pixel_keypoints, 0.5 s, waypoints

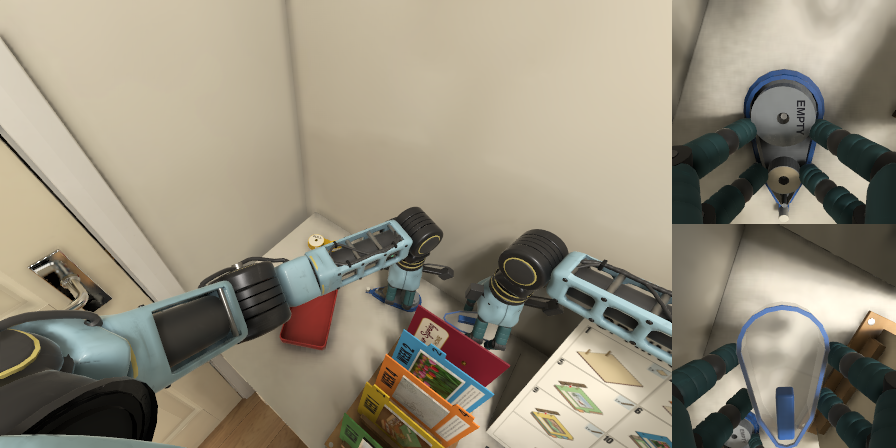R 276 194 614, 0 66 75, -26 73 -64, 53, tips 19 -35 130, 19 34 132, -19 29 131, -19 -28 131. L 143 158 727, 0 66 76, -25 73 -64, 33, tips 18 24 131, 19 -26 131, -19 -19 132, -19 19 131. Base. Camera 676, 0 -66 -75

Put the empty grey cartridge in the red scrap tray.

R665603500640628493641669508t500524495i500464487m500466486r500535485 L557539445549599457548576447t500492498i500512497m500516494r500485495 B500500500
